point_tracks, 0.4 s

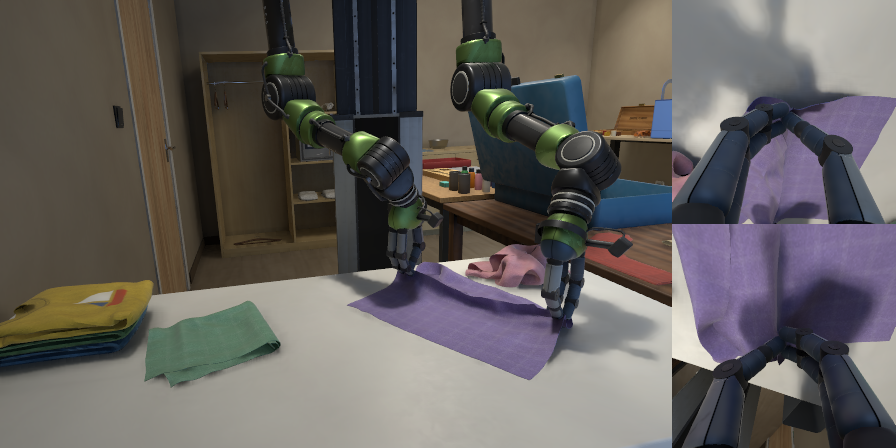R 150 91 892, 4 97 23, -73 19 -66, 0, tips 0 -7 145, 12 3 146, -12 3 146. L 353 133 677, 4 97 23, -74 19 -65, 0, tips 0 6 146, 12 -3 147, -12 -4 147. Base. Camera 1149, -4 -97 -24
0: (406.3, 210.2, 0.864)
1: (409.5, 265.1, 0.898)
2: (403.6, 267.6, 0.885)
3: (0.000, -0.007, 0.145)
4: (0.012, 0.003, 0.146)
5: (-0.012, 0.003, 0.146)
10: (563.8, 234.1, 0.649)
11: (555.1, 309.1, 0.671)
12: (560.2, 305.1, 0.683)
13: (0.000, 0.006, 0.146)
14: (0.012, -0.003, 0.147)
15: (-0.012, -0.004, 0.147)
base: (0.000, 0.000, 0.000)

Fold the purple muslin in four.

0: (406.1, 197.8, 0.856)
1: (409.3, 253.6, 0.891)
2: (403.3, 255.9, 0.878)
3: (0.000, 0.016, 0.131)
4: (0.012, -0.015, 0.136)
5: (-0.012, -0.015, 0.136)
10: (565.7, 217.3, 0.642)
11: (556.7, 293.7, 0.664)
12: (561.7, 289.8, 0.677)
13: (0.000, -0.019, 0.130)
14: (0.012, 0.016, 0.136)
15: (-0.012, 0.016, 0.136)
